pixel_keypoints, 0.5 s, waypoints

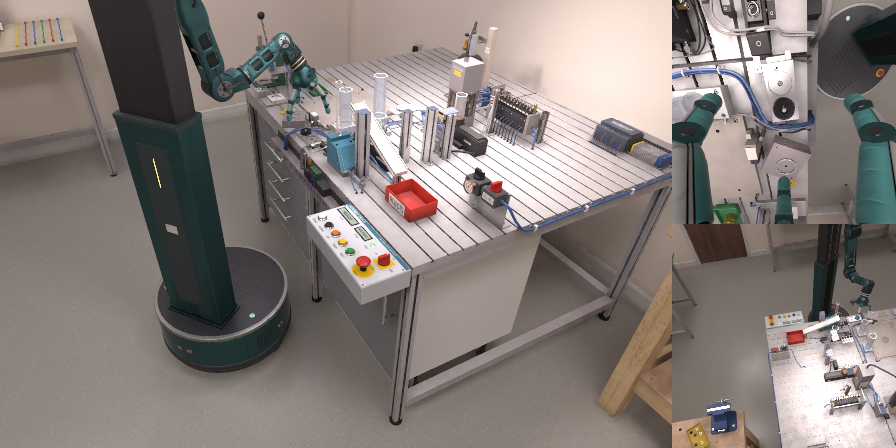R -114 -420 1814, 0 79 61, -99 -8 11, 148, tips 0 -86 152, 73 42 153, -73 42 153. Base. Camera 887, -1 -79 -61

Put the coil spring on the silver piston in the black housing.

R466289497489337492453332508t500516500i486492499m512493499 B500500501
